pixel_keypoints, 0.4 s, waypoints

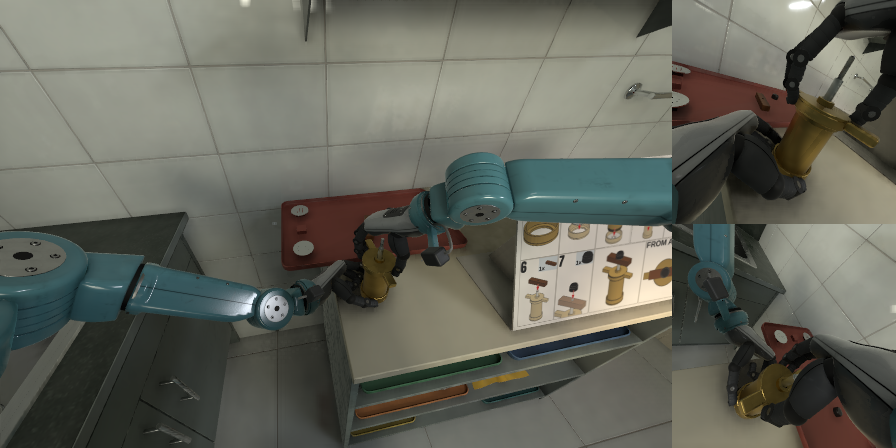R 82 70 465, 0 77 64, -74 -43 51, 57, tips 14 10 124, 24 82 125, 7 83 125. L 77 140 524, 90 37 21, -9 64 -76, 34, tips 15 -14 124, 15 -82 125, 7 -44 63. Base. Head -10 40. Camera 455, 0 -77 -64

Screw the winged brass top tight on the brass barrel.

R550482511550574504533539513t505534493i499483498m499485497 L484567500535607512534584490t503468493i504533492m500500500 B500500500
